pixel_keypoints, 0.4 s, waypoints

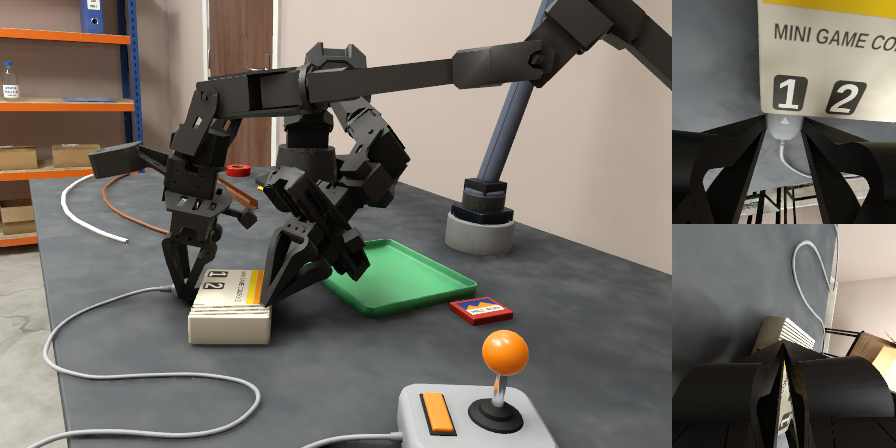R -67 70 529, -59 74 -32, -45 -63 -63, 0. L -167 65 593, -25 94 24, 11 27 -96, 29. Camera 259, 5 -96 -28

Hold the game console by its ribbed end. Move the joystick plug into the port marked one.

R502472501436612500425596500 L370432498342609474354568521
